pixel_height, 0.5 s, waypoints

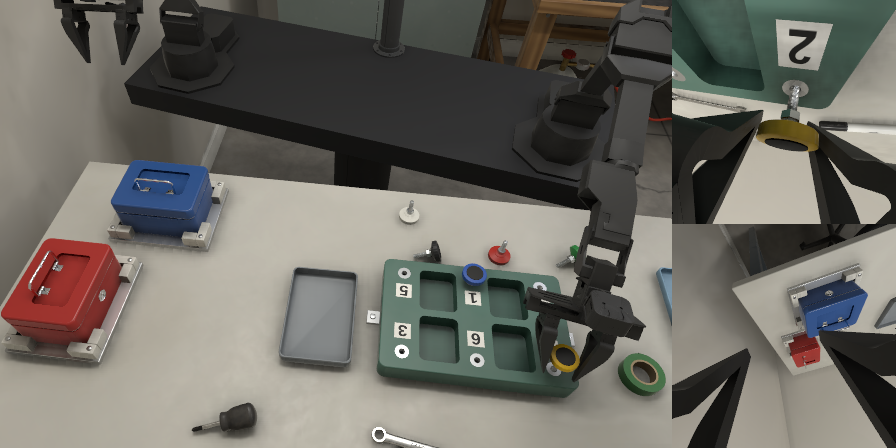R -413 516 795, -3 84 -54, 99 -6 -15, 66. L 339 676 275, -21 75 -62, 95 1 -31, 41. Camera 748, 2 78 62, 100 -2 0

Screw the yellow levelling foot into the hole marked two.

L569384080494501501500
